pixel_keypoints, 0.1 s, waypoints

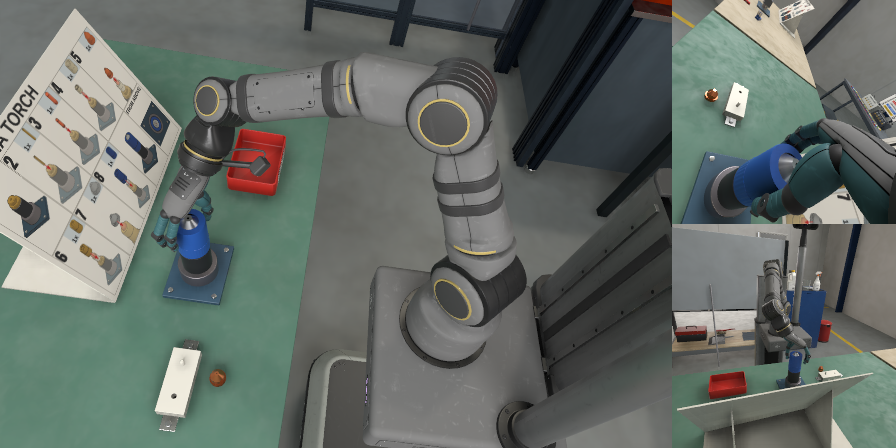R -231 9 775, -12 55 83, -61 62 -50, 60, tips 13 3 105, 18 75 105, 4 75 105. Base. Camera 815, 12 -56 -82

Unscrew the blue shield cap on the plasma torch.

R343435501381505483327506518t500499500i500501500m500501500 B500500500
